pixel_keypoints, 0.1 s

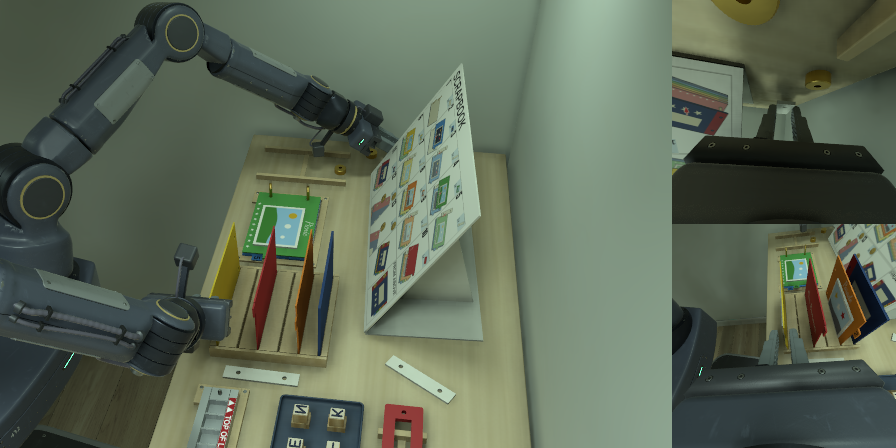R -188 114 1112, 8 -7 99, 99 8 -7, 15. L 129 -154 1586, 80 38 46, -11 -66 75, 21. Base. Camera 966, 2 -75 -66

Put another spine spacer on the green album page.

R346641500 L495329485543365481544374491 B500500500
